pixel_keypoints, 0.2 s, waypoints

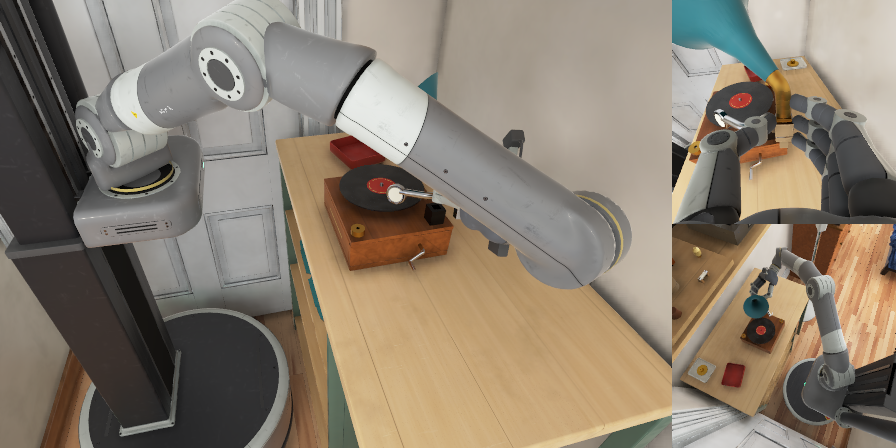R 219 -58 684, -7 -26 96, 100 4 9, 20, tips 0 -22 175, 30 15 178, 0 21 178, -30 23 178. Base. Camera 550, 1 -78 -62

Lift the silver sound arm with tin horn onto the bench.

R671474481634464492648467488t500530485i500483493m500483494r500483494 B500500500
